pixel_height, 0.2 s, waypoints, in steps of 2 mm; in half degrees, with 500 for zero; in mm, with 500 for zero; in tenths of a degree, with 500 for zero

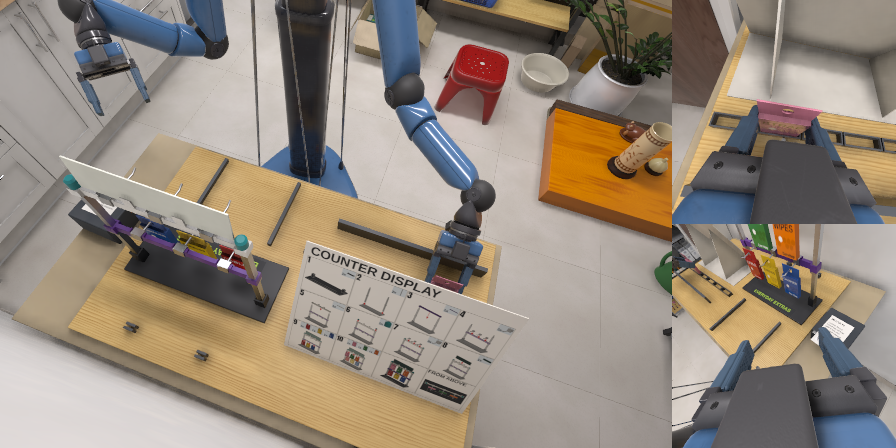R -461 651 661, 38 56 -74, -89 0 -46, 94. L 303 835 298, -27 61 -74, -94 0 34, 65. Base. Camera 1763, 5 88 48, 100 -5 0

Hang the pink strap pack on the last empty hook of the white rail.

R121102556 L444283467500500500498 B500500500
